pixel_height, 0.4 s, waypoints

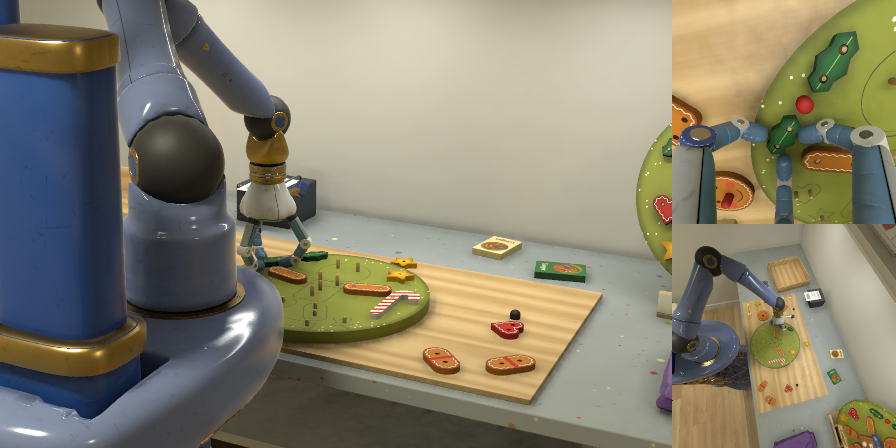R -102 622 1719, 0 100 0, 42 0 -91, 35, tips 0 -28 132, 22 13 133, -20 12 132. Base. Camera 650, 0 30 95, 100 -2 0

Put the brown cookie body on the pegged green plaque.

R266246062500499500501t500501500i500500500m498501501 B500500500
